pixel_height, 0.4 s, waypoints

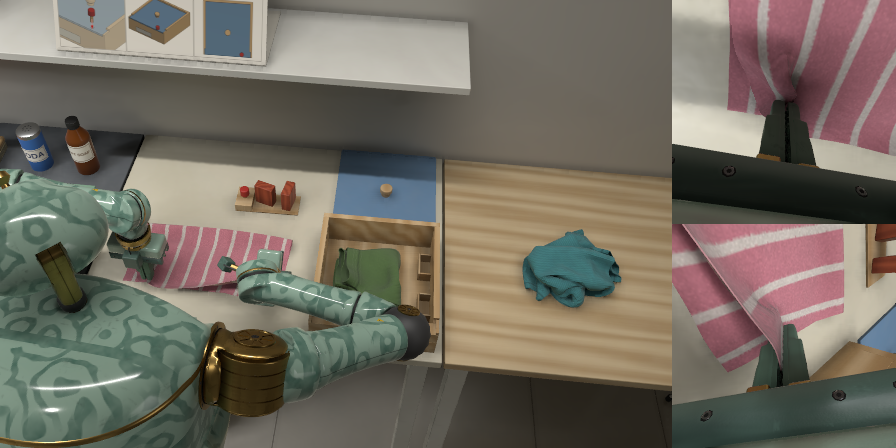R -113 1189 857, 8 76 64, 10 -65 76, 2. L -392 1194 859, -1 100 1, 99 1 -15, 2. Base. Camera 1213, 1 77 64, 100 -2 0

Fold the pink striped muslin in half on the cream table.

R275272025500500500498 L145272019500500500498
